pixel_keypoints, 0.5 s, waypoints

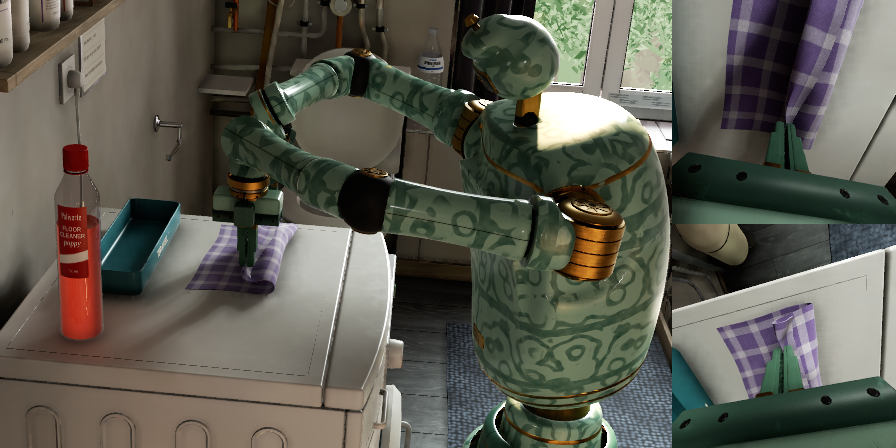R -127 -17 2080, -6 92 39, 99 10 -8, 2. L -151 58 1901, -5 92 40, 99 9 -8, 2. Base. Camera 853, 6 -92 -39

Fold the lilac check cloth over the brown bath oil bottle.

R431409504420498504435500504 L409467504415565504400563504
